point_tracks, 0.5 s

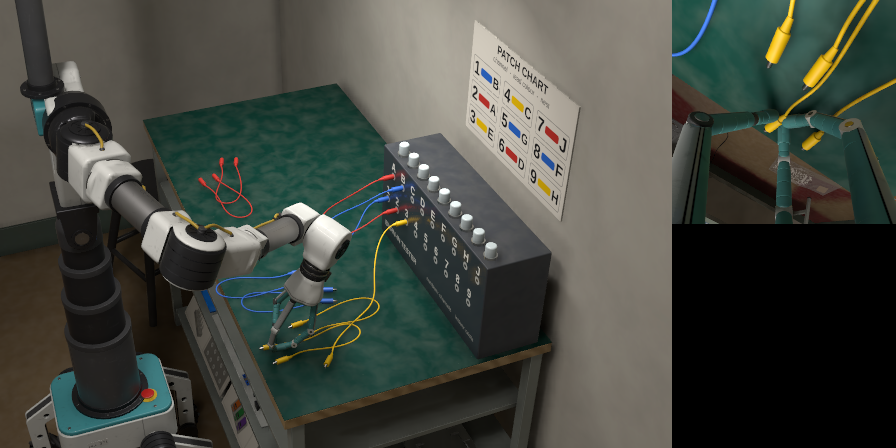R -129 265 2145, -39 80 45, 45 60 -67, 4, tips 0 -14 196, 1 4 196, -7 4 198. Base. Camera 1489, 0 -81 -59
0: (296.2, 303.0, 2.091)
1: (273.0, 341.5, 2.153)
2: (277.7, 349.2, 2.137)
3: (0.000, -0.014, 0.196)
4: (0.001, 0.004, 0.196)
5: (-0.007, 0.004, 0.198)
base: (0.000, 0.000, 0.000)

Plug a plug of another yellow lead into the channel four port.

0: (299.2, 275.1, 2.051)
1: (275.8, 317.7, 2.107)
2: (281.8, 324.5, 2.092)
3: (0.000, -0.001, 0.194)
4: (-0.010, -0.005, 0.191)
5: (0.009, -0.005, 0.191)
